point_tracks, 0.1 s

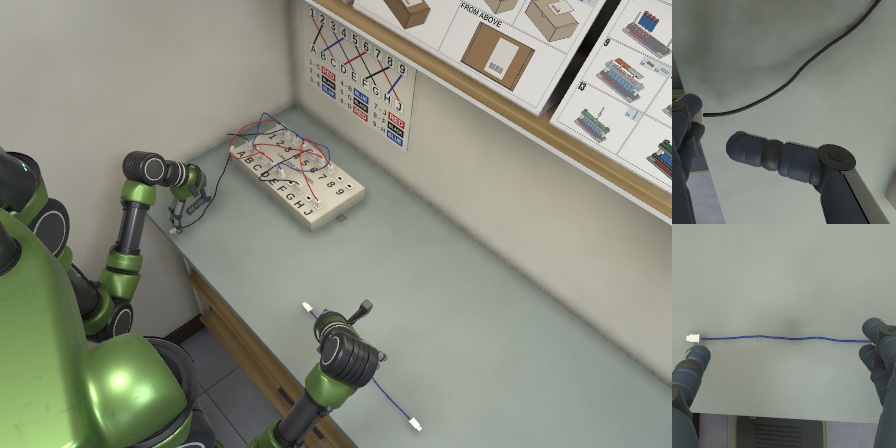R 36 230 1232, 29 23 93, 70 61 -37, 122, tips 0 -70 146, 12 69 147, -12 69 147. L -344 -32 1556, 12 58 80, 81 -53 26, 29, tips 0 -27 116, 12 -72 146, -12 -73 146. Base. Camera 1218, 0 -65 -76
0: (335.9, 333.0, 1.120)
1: (328.2, 313.1, 1.258)
2: (378.2, 361.0, 1.206)
3: (0.000, -0.070, 0.146)
4: (0.012, 0.069, 0.147)
5: (-0.012, 0.069, 0.147)
10: (185.9, 180.4, 1.459)
11: (208.9, 205.4, 1.562)
12: (192.4, 215.3, 1.549)
13: (0.000, -0.027, 0.116)
14: (0.012, -0.072, 0.146)
15: (-0.012, -0.073, 0.146)
base: (0.000, 0.000, 0.000)

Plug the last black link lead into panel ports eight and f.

0: (335.8, 333.1, 1.120)
1: (328.2, 313.2, 1.258)
2: (378.2, 361.0, 1.206)
10: (196.9, 190.2, 1.439)
11: (220.4, 215.8, 1.540)
12: (203.0, 224.9, 1.529)
14: (0.012, -0.071, 0.147)
15: (-0.012, -0.075, 0.146)
